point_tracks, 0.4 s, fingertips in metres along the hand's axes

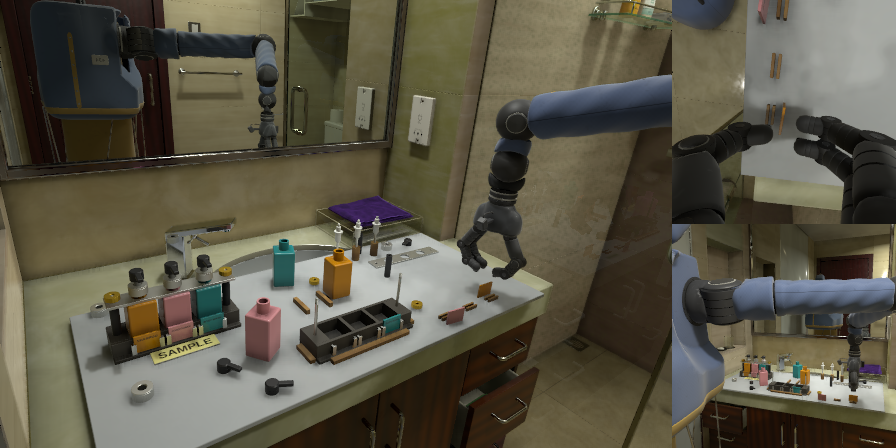R 365 115 1046, -6 93 36, -63 -32 71, 25, tips 0 -25 159, 15 23 160, -15 23 160. Base. Camera 1348, 6 -93 -37
0: (495.9, 224.5, 1.003)
1: (494.6, 274.5, 1.030)
2: (478.2, 267.1, 1.062)
3 thumb: (0.000, -0.025, 0.159)
4 index: (0.015, 0.023, 0.160)
5 middle: (-0.015, 0.023, 0.160)
base: (0.000, 0.000, 0.000)

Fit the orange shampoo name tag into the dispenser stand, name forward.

0: (494.1, 237.4, 1.013)
1: (489.7, 285.2, 1.046)
2: (479.0, 279.8, 1.069)
3 thumb: (0.000, -0.017, 0.159)
4 index: (0.015, 0.015, 0.160)
5 middle: (-0.015, 0.015, 0.160)
